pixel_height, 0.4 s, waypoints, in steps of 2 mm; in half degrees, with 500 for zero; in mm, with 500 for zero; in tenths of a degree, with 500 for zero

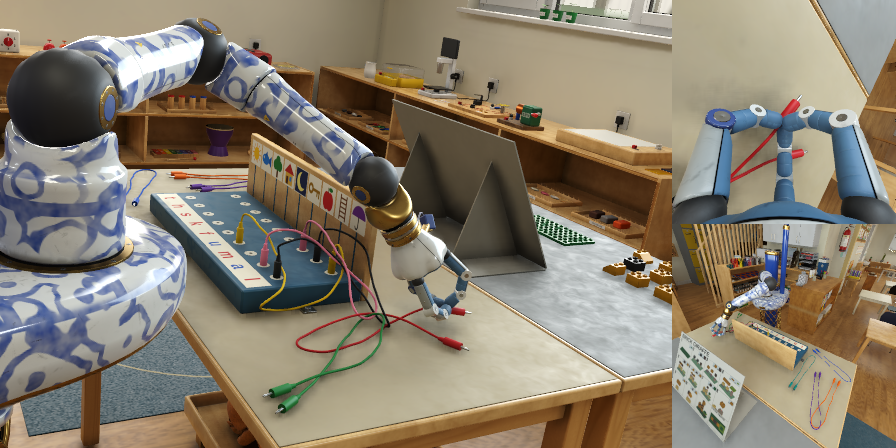R 238 475 1123, 59 80 9, 52 -30 -80, 2, tips 0 -11 132, 6 3 130, -8 6 133. Base. Camera 1244, 4 30 95, 99 -12 0

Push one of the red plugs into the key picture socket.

R448304388500500500498t500504497i496498498m506495495 B500500500
